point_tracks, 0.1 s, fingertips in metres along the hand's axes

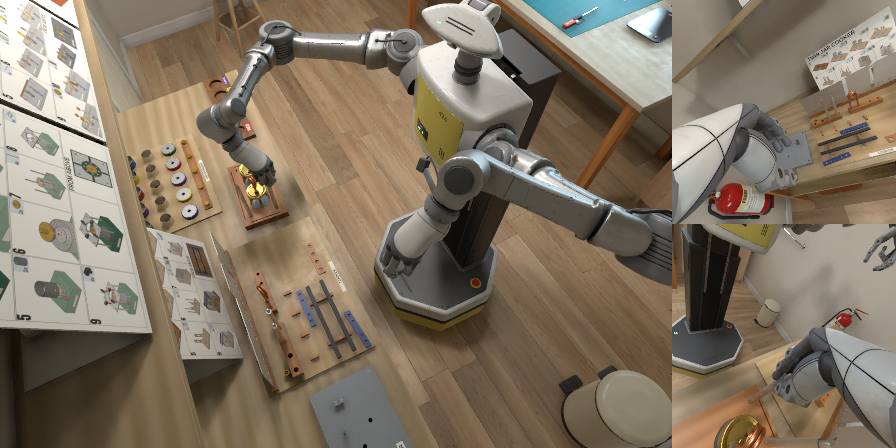R -214 -138 1309, 8 50 86, 82 45 -34, 2, tips 17 41 134, 26 58 135, 7 62 135, -11 43 68. L 142 74 887, 8 51 86, 77 -58 28, 35, tips 14 -25 134, 26 -77 136, 7 -77 135, -11 -43 71. Base. Camera 2061, -8 -51 -85
0: (255.4, 152.5, 1.206)
1: (262.1, 176.3, 1.313)
2: (267.7, 179.3, 1.305)
3 thumb: (0.017, 0.041, 0.134)
4 index: (0.026, 0.058, 0.135)
5 middle: (0.007, 0.062, 0.135)
6 ring: (-0.011, 0.043, 0.068)
10: (407.3, 229.9, 0.784)
11: (413.2, 250.8, 0.895)
12: (393.8, 267.0, 0.879)
13 thumb: (0.014, -0.025, 0.134)
14 index: (0.026, -0.077, 0.136)
15 middle: (0.007, -0.077, 0.135)
16 ring: (-0.011, -0.043, 0.071)
base: (0.000, 0.000, 0.000)

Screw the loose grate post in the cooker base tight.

0: (255.2, 151.8, 1.206)
1: (263.7, 175.3, 1.314)
2: (266.1, 179.8, 1.304)
3 thumb: (0.019, 0.062, 0.126)
4 index: (0.023, 0.046, 0.131)
5 middle: (0.006, 0.049, 0.130)
6 ring: (-0.011, 0.043, 0.065)
10: (407.3, 229.3, 0.785)
11: (413.1, 250.4, 0.895)
12: (393.8, 266.5, 0.880)
14 index: (0.026, -0.076, 0.136)
